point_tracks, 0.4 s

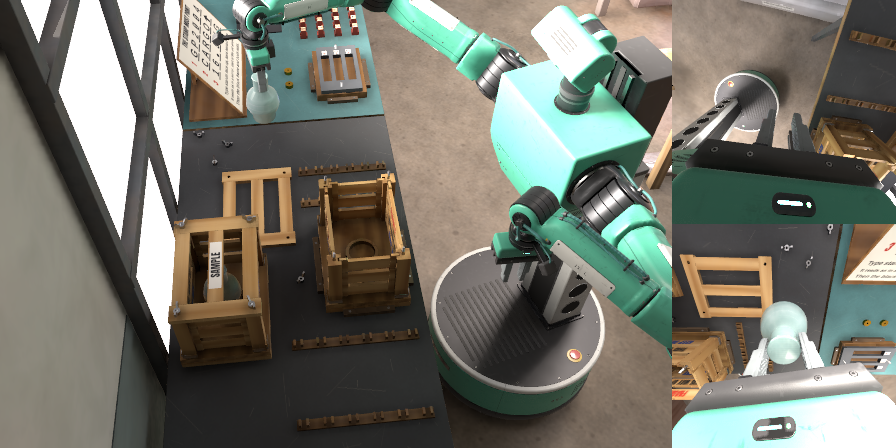R -198 -375 1823, 2 63 78, -28 -74 61, 43. L 372 106 1456, 1 64 77, -100 8 -6, 24. Base. Camera 1472, -2 -63 -77
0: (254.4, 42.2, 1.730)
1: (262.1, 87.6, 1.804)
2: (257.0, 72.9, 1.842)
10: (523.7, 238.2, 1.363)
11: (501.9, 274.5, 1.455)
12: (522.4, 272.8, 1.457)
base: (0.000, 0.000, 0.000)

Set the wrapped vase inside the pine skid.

0: (273.6, 52.7, 1.659)
1: (280.3, 98.3, 1.736)
2: (275.4, 85.3, 1.768)
10: (523.9, 238.2, 1.363)
11: (502.0, 274.5, 1.454)
12: (522.5, 272.8, 1.457)
